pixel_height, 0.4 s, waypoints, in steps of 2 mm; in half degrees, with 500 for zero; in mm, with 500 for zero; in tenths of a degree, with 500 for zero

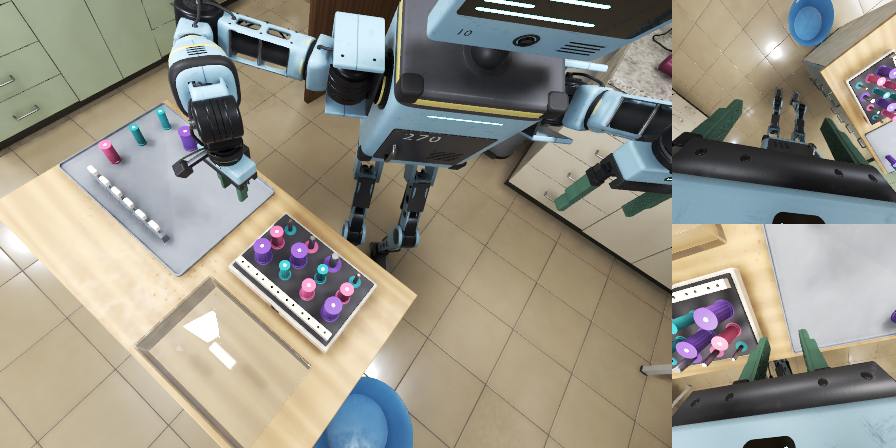R -139 655 416, 0 100 -1, -78 1 62, 41. L 475 408 277, 0 100 0, -100 0 1, 110. Base. Camera 1692, 12 88 46, 99 -13 0

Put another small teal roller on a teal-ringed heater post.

R186152519500500500504 L597204642
